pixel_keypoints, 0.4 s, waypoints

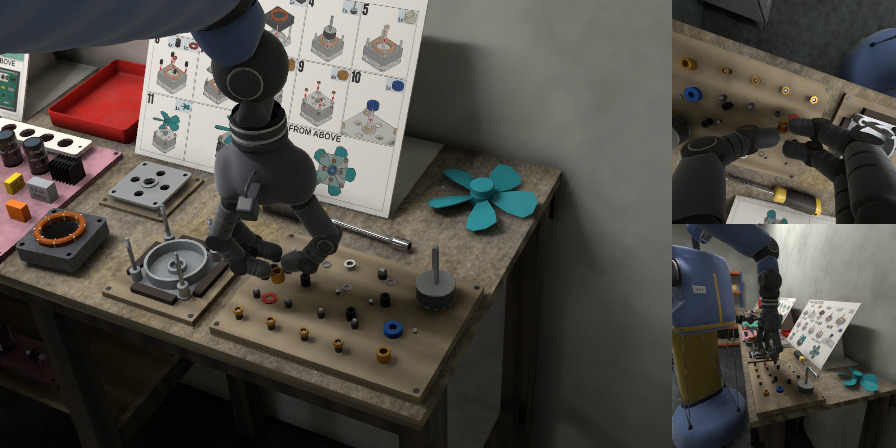R -67 50 1107, 7 79 61, -97 -9 22, 5, tips 0 -16 159, 15 14 161, -15 9 159. Camera 766, -7 -78 -62

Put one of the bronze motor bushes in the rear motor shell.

R318348536344476534329473533t500503499i500496498m500499500
